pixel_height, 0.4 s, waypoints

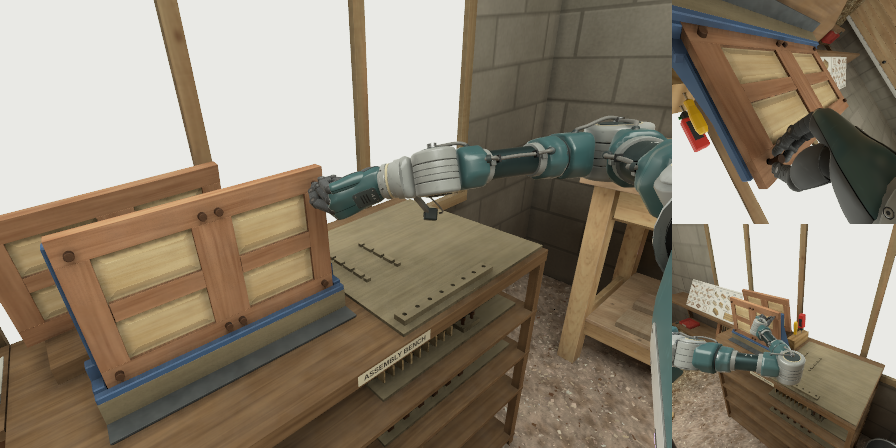R -46 250 694, -61 -8 79, -71 49 -50, 5, tips 14 35 124, 24 55 125, 6 54 125, -10 43 56, -22 41 51. Base. Camera 567, -3 43 90, 100 8 0

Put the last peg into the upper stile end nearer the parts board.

R321186315500500500495t503516495i498490496m499494497r500499500l500500500 B500500500
